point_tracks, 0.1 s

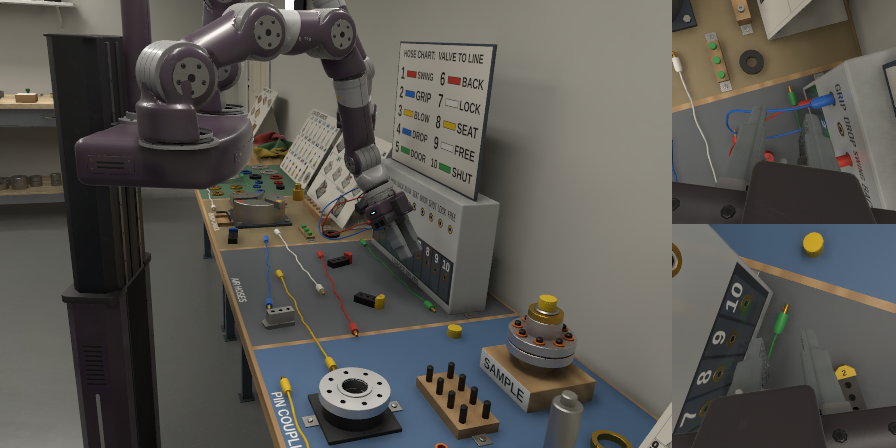R 159 57 1186, 46 89 -2, -66 32 -68, 29. L 53 -203 1443, 2 68 73, 99 9 -10, 30. Base. Camera 550, 4 -95 -31
0: (383.2, 200.0, 1.188)
1: (415.0, 245.5, 1.203)
2: (402.0, 253.6, 1.169)
10: (355.7, 107.5, 1.355)
11: (364.7, 146.3, 1.440)
12: (345.9, 145.0, 1.445)
base: (0.000, 0.000, 0.000)

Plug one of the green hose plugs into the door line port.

0: (388.0, 210.7, 1.196)
1: (419.7, 256.8, 1.201)
2: (404.3, 264.8, 1.172)
10: (355.9, 106.9, 1.360)
11: (361.2, 144.8, 1.450)
12: (342.5, 143.8, 1.448)
